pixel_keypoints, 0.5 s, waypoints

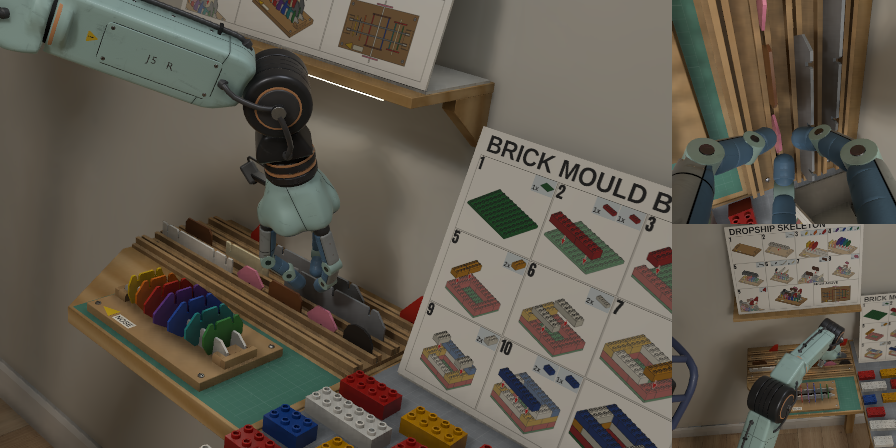R -30 63 1099, 13 80 58, 97 -22 8, 16, tips 0 -16 147, 14 8 147, -14 8 147. Base. Camera 1322, 10 -92 -39

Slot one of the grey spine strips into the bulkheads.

R479457521489582518510553532t500500500i500500500m500500500 B500500500
